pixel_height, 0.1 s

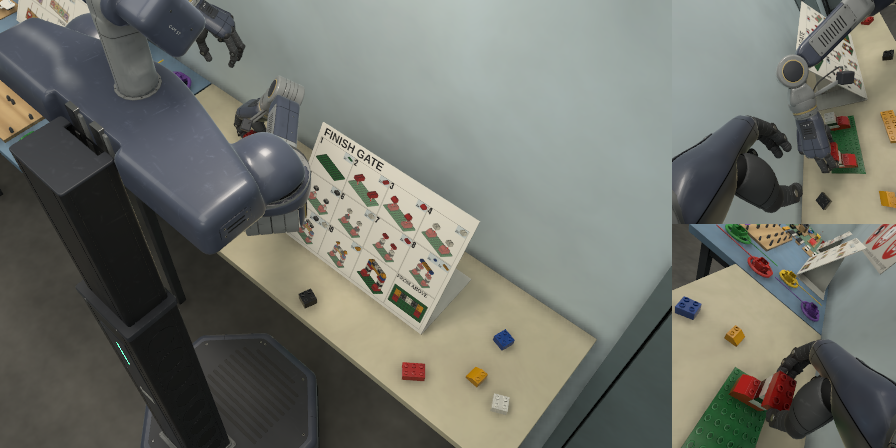R -216 1227 1192, -1 100 1, -75 -2 66, 41, tips 15 18 124, 23 74 125, 6 74 125, -10 43 56, -22 42 51. L -274 1016 1245, 0 100 0, -97 0 22, 42, tips 15 -18 125, 24 -75 125, 6 -75 125, -10 -41 66, -21 -39 59. Base. Camera 1328, 0 80 60, 100 1 0

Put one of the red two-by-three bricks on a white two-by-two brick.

R253140092500500500485t503533491i498484496m500484495r500499500l500500500 L220057311500500500501t500500500i500500500m500499500r500500499l501500500 B500500500
